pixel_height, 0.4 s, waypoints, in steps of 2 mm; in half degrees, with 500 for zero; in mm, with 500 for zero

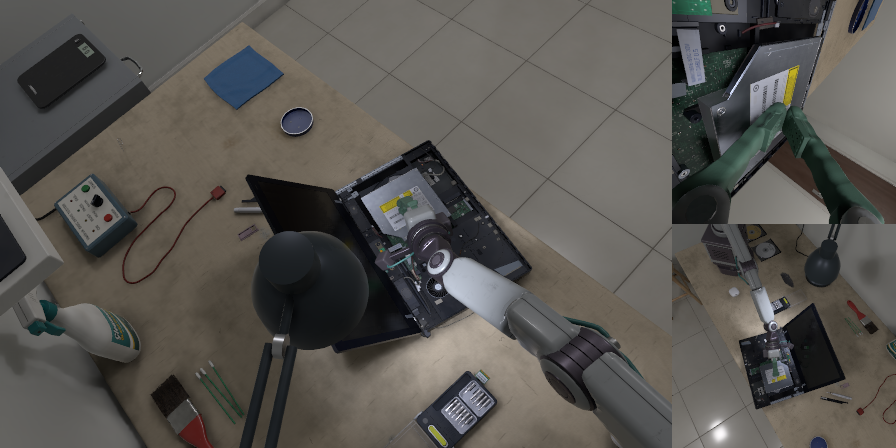R -4 800 410, -25 56 79, -17 -83 53, 0. Camera 1590, -16 89 43, 99 17 0

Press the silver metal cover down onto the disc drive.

R406207393499500500500
